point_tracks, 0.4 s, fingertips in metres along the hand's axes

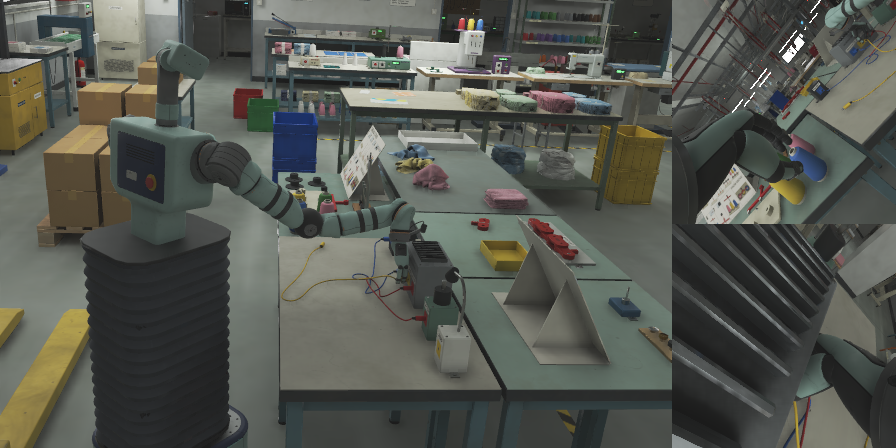R 201 166 2070, -3 81 59, -4 59 -81, 6, tips 12 32 103, 18 51 105, 3 50 104. L -330 -174 2495, 37 86 35, -93 35 14, 25, tips 13 -20 104, 18 -59 105, 3 -58 105. Base. Camera 914, 5 -94 -34
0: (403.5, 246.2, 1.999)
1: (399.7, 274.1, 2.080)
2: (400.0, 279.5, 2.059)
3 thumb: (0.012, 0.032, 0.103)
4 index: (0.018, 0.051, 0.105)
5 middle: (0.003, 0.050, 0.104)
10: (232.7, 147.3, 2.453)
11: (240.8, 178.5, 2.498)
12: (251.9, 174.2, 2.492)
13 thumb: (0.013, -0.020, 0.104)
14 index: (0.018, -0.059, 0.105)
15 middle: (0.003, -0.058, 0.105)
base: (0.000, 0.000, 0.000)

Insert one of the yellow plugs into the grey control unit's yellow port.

0: (406.2, 245.7, 2.004)
1: (402.5, 274.0, 2.082)
2: (402.8, 278.3, 2.066)
3 thumb: (0.022, 0.074, 0.070)
4 index: (0.016, 0.017, 0.083)
5 middle: (0.004, 0.032, 0.094)
10: (232.7, 147.4, 2.453)
11: (240.9, 178.5, 2.498)
12: (252.0, 174.2, 2.492)
13 thumb: (0.013, -0.020, 0.105)
